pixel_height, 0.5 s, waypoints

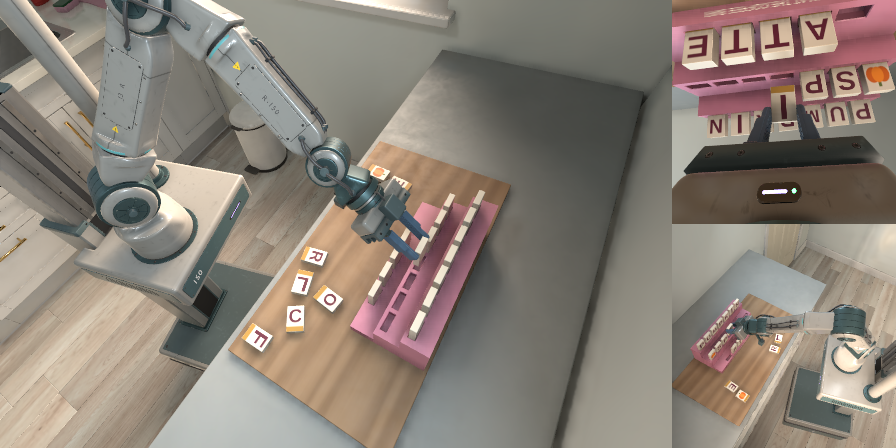R 85 578 329, 65 65 -39, 53 -3 85, 35. Base. Camera 718, -9 83 55, 99 11 0

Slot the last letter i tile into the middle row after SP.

R415246131498499500491 B500500500
